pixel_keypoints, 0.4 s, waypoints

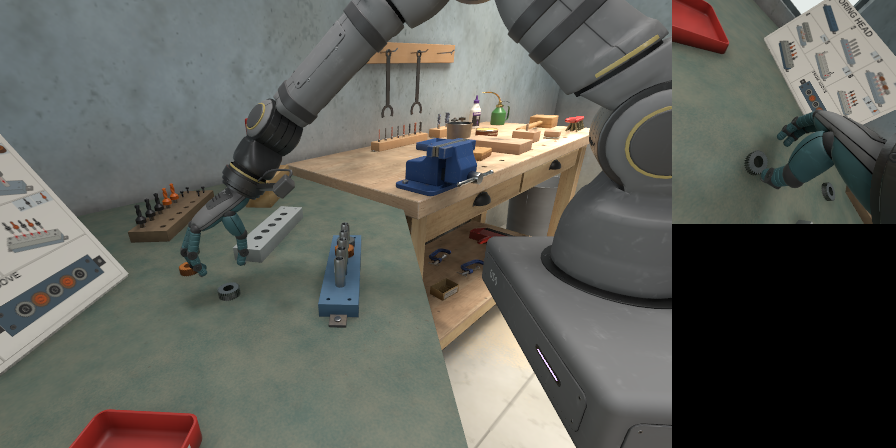R -174 59 513, 4 92 40, -94 18 -31, 44, tips 13 11 105, 20 67 105, 6 68 106. Base. Camera 1167, -4 -92 -39

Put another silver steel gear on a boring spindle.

R372448505407555503366567506t500503500i499498500m500498500
